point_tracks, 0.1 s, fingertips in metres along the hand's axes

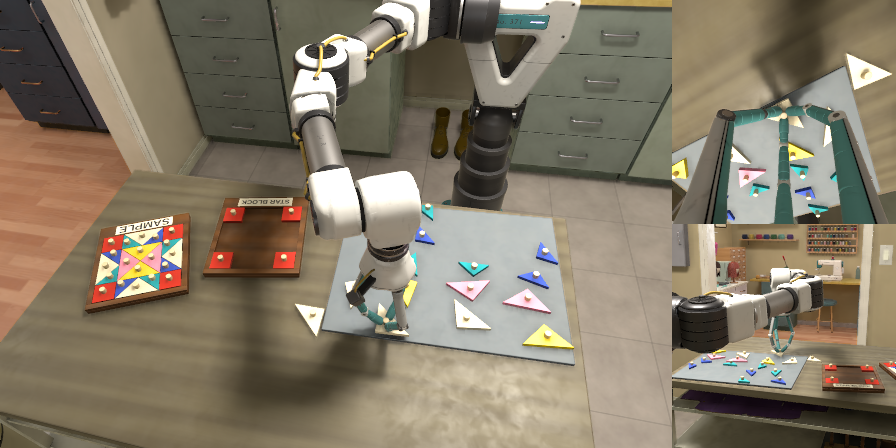R 88 170 820, 6 67 74, -37 -67 65, 7, tips 0 -10 199, 8 5 199, -9 5 198. Base. Camera 758, -7 -67 -73
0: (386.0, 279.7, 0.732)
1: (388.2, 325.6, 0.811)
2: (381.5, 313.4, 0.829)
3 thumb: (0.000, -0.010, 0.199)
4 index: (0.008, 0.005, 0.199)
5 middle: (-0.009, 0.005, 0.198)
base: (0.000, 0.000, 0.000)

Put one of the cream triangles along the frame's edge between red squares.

0: (381.1, 267.6, 0.722)
1: (382.7, 313.7, 0.804)
2: (378.3, 304.4, 0.817)
3 thumb: (0.000, -0.004, 0.197)
4 index: (-0.001, 0.000, 0.195)
5 middle: (-0.001, 0.000, 0.195)
